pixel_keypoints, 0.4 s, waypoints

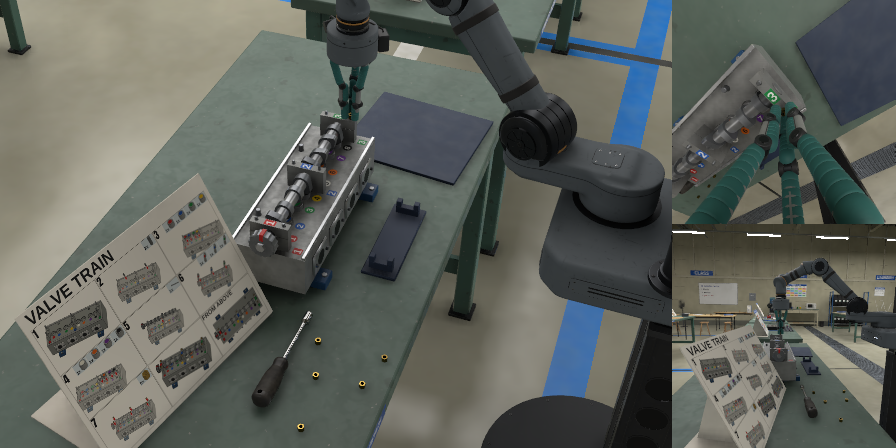R 31 -230 2001, -1 75 66, 30 -63 72, 8. Base. Camera 1320, 1 -75 -66

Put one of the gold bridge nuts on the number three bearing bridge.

R515259500511342497517325503
